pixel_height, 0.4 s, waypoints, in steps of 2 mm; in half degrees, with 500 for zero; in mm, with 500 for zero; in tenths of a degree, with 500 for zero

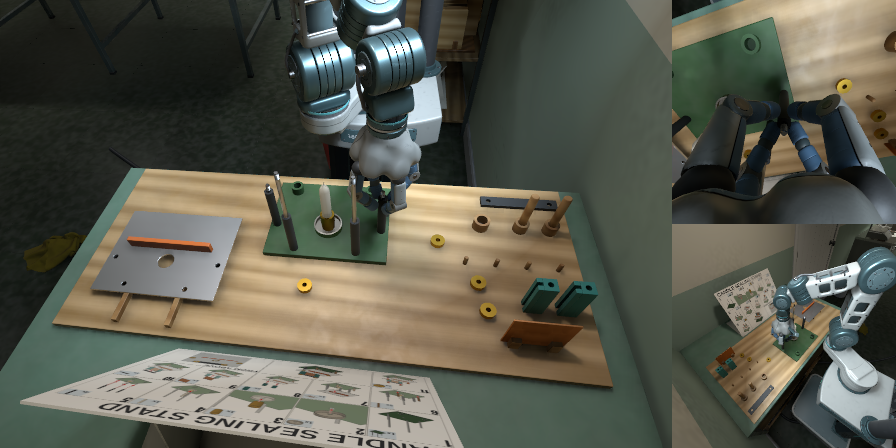R 54 532 472, 0 100 0, 38 0 -92, 18, tips 0 -19 157, 19 0 157, 0 18 157, -18 0 157. Base. Camera 1500, -4 78 62, 100 6 0

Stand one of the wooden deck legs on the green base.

R382198484500500500513t500494500i506500500m500507500r493500500 B500500500
